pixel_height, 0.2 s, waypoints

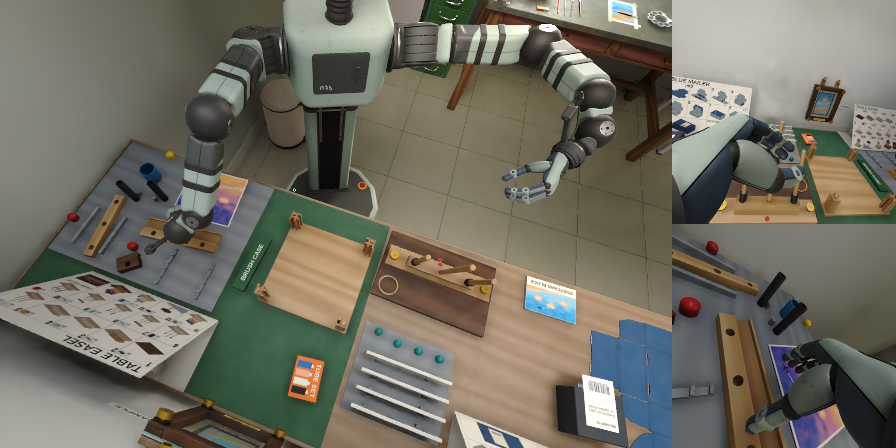R -429 882 387, -14 99 -1, -45 -5 89, 77, tips 13 -5 105, 18 85 105, 4 85 105, -10 85 103. L 399 587 371, -87 49 5, 7 3 100, 20, tips 12 -23 105, 18 -55 105, 3 -55 105, -10 -56 102. Base. Camera 962, 3 91 42, 100 -3 0

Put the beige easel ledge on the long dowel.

R178226085501482501501t500500500i499500500m500500500r500500500 L508183375500500500499t500500500i500500500m500501500r500500500 B500500500
